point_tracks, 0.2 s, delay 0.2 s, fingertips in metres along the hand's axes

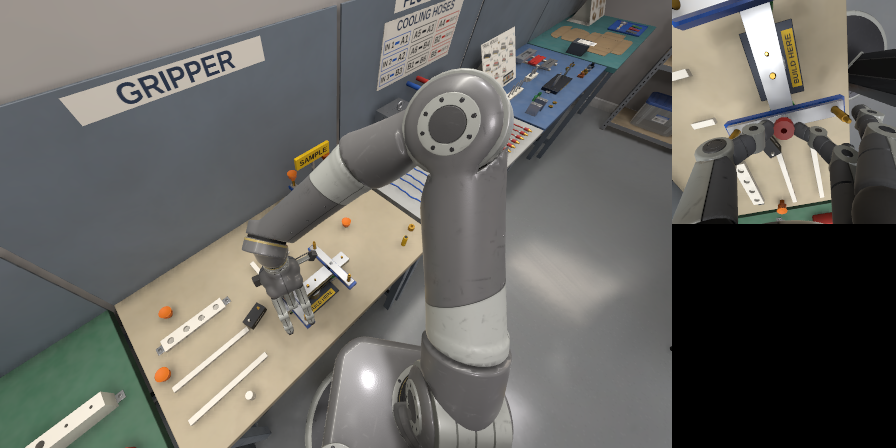R -138 199 765, 1 61 79, 45 71 -55, 23, tips 0 -24 175, 30 97 176, 0 22 178, -30 95 176. Base. Camera 1725, 0 -59 -80
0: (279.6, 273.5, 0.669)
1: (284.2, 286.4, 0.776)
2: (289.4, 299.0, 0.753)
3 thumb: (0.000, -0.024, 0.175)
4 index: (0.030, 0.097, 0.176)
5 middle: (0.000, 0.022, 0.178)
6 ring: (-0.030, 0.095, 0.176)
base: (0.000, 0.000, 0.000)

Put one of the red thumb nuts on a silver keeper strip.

0: (280.0, 275.1, 0.675)
1: (285.4, 289.8, 0.778)
2: (288.8, 298.1, 0.763)
3 thumb: (0.000, -0.016, 0.172)
4 index: (0.030, 0.096, 0.176)
5 middle: (0.000, 0.008, 0.173)
